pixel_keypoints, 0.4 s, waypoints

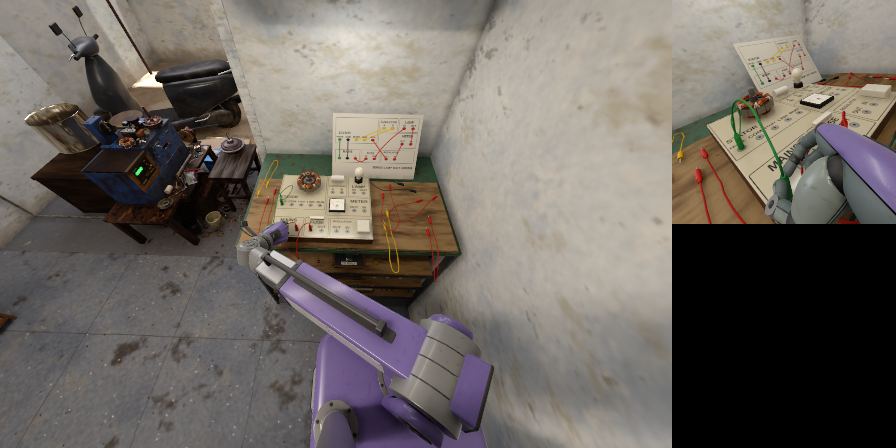R -245 6 904, -35 -15 93, 88 -38 27, 0, tips 20 37 105, 20 55 103, 7 33 70, -8 28 65, -17 31 56. Base. Head 2 55. Camera 1666, 0 -58 -82

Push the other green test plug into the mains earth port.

R442507498435502496442497500t497495500i498509502m500503515r499502509l499501511
